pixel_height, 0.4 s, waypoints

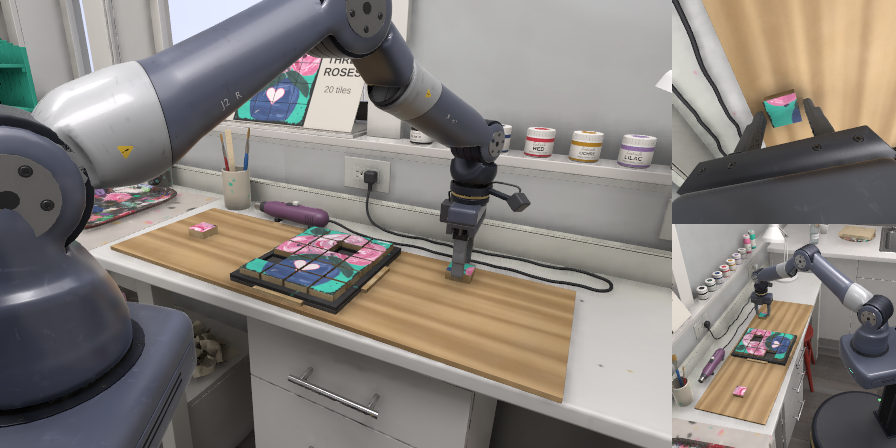R 233 344 719, 0 100 1, -45 1 -89, 56. Base. Camera 381, 0 35 94, 100 -1 0

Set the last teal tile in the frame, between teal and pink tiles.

R460263035500501499449 B500500500
